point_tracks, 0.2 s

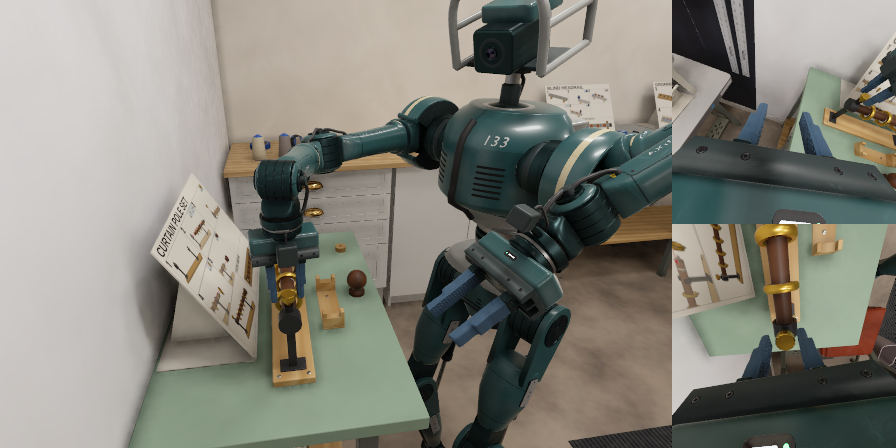R -86 119 726, 1 90 44, 96 -13 24, 36. L 141 120 517, -78 63 5, -29 -43 85, 46. Base. Camera 605, -1 -90 -43
0: (281.5, 230.2, 0.674)
1: (270.1, 293.7, 0.719)
2: (301.6, 288.4, 0.733)
10: (525.0, 259.5, 0.510)
11: (434.9, 303.6, 0.545)
12: (462.8, 337.1, 0.489)
base: (0.000, 0.000, 0.000)

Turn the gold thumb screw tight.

0: (282.1, 230.8, 0.674)
1: (271.0, 295.4, 0.717)
2: (301.7, 288.0, 0.736)
10: (525.0, 259.9, 0.510)
11: (434.9, 303.9, 0.545)
12: (462.8, 337.4, 0.489)
